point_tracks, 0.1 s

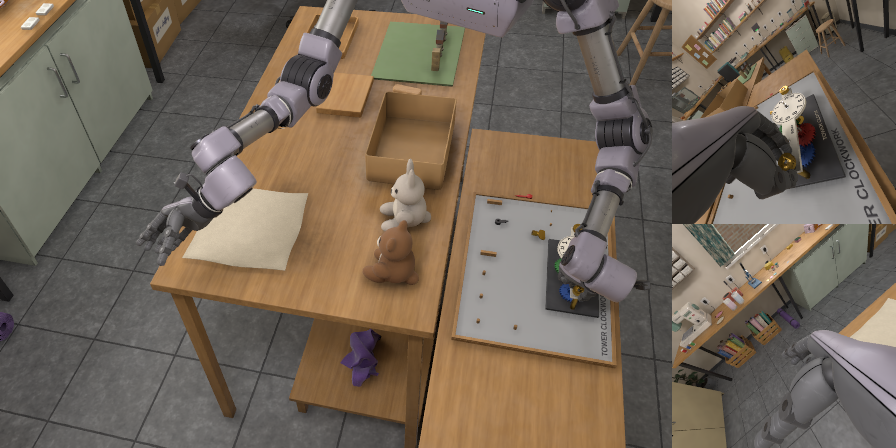R -359 53 1267, -52 85 -6, -51 -25 82, 96, tips 15 -12 123, 26 105 124, 5 106 125, -16 106 122, -40 102 103. L 551 149 1456, 6 64 77, 6 76 -64, 21, tips 15 -29 124, 22 -65 125, 5 -64 124, -12 -43 56, -28 -40 51. Base. Camera 1305, -6 -67 -74
0: (185.2, 198.1, 1.274)
1: (161.3, 258.7, 1.220)
2: (144.7, 241.6, 1.315)
3: (0.015, -0.012, 0.123)
4: (0.026, 0.105, 0.124)
5: (0.005, 0.106, 0.125)
6: (-0.016, 0.106, 0.122)
7: (-0.040, 0.102, 0.103)
10: (591.6, 257.2, 1.364)
11: (581.2, 296.5, 1.443)
12: (575.8, 281.5, 1.469)
13: (0.015, -0.029, 0.124)
14: (0.022, -0.065, 0.125)
15: (0.005, -0.064, 0.124)
16: (-0.012, -0.043, 0.056)
17: (-0.028, -0.040, 0.051)
base: (0.000, 0.000, 0.000)

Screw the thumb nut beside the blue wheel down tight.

0: (185.1, 198.1, 1.274)
1: (161.2, 258.7, 1.220)
2: (144.6, 241.6, 1.315)
10: (592.2, 256.9, 1.364)
11: (583.2, 296.1, 1.443)
12: (574.5, 281.4, 1.469)
13: (0.016, -0.028, 0.124)
14: (0.022, -0.066, 0.125)
15: (0.005, -0.065, 0.125)
17: (-0.027, -0.040, 0.051)
